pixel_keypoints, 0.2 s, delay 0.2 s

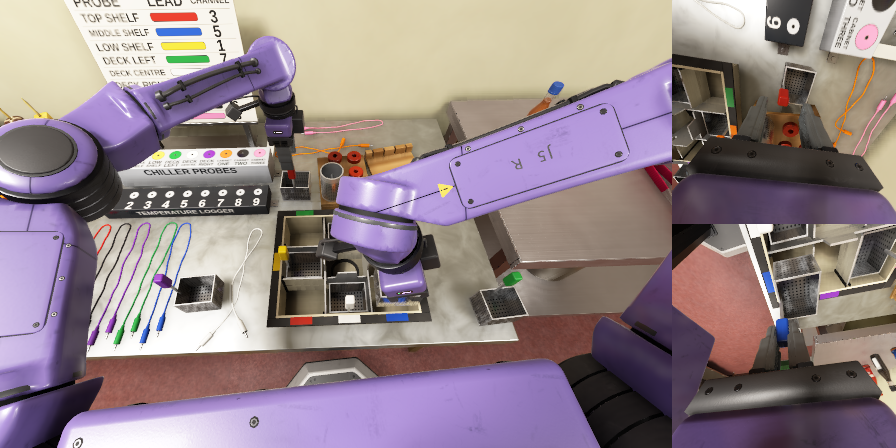R 119 90 422, 39 48 78, -4 -84 54, 16. L -113 -160 643, 0 54 84, 0 -84 54, 46. Base. Head -6 57. Camera 622, 0 -54 -84

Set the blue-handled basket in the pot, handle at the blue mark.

R551566634569611618567594595 L447356557456402547453431550 B500500500 E500500
